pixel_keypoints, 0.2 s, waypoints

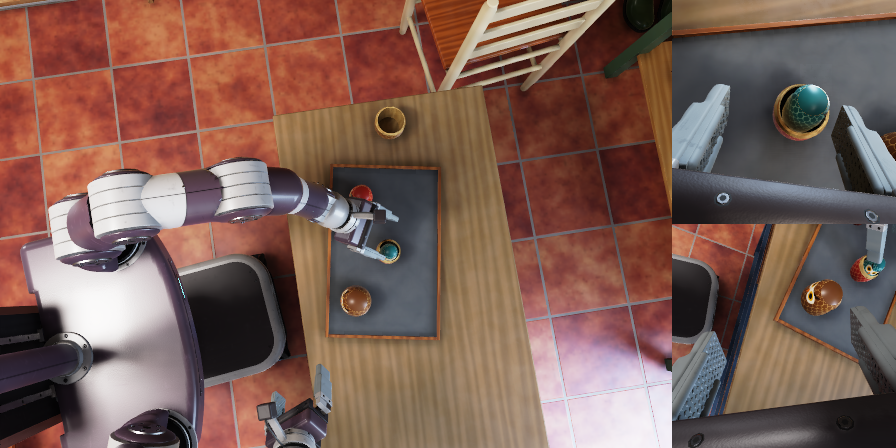R -64 292 1090, 1 -48 88, 78 -55 -31, 94. L 103 27 1318, 64 31 70, -33 94 -11, 78. Base. Camera 1416, 1 -11 -99

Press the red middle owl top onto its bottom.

R459821500 L499465502530521502541457502 B500500500
